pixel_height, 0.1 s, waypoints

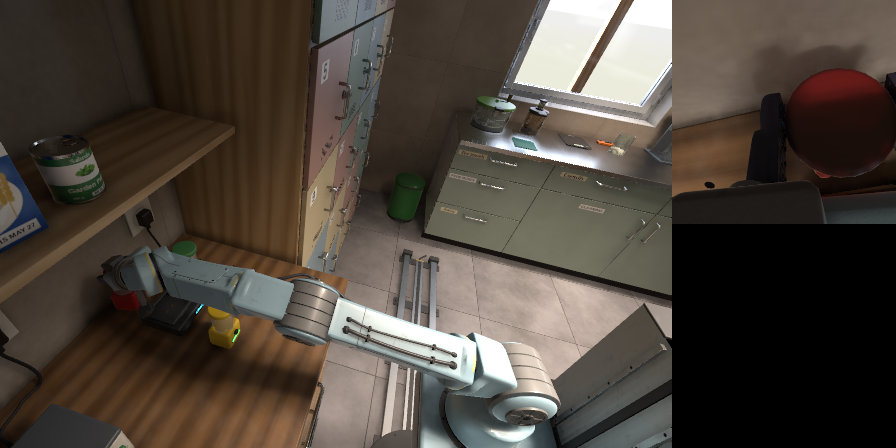R -456 608 488, -82 50 27, 31 0 95, 57. Base. Camera 748, 8 62 78, 99 -12 0

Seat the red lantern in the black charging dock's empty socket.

R101261190501500500490 B500500500
